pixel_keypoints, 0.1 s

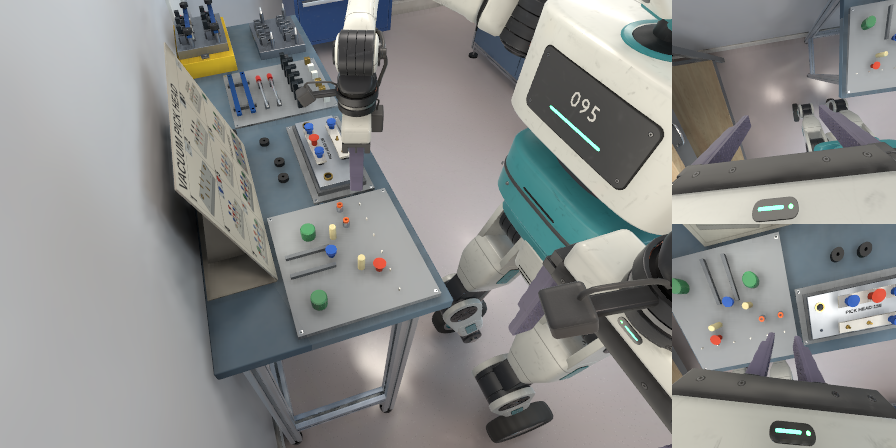R 41 -95 794, 4 61 79, 5 -79 61, 35. L 219 157 380, 4 62 78, -30 -74 60, 128. Base. Camera 653, -4 -62 -78

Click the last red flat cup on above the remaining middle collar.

R528385452527473455527441458 L795669501682642500783865501 B500500500
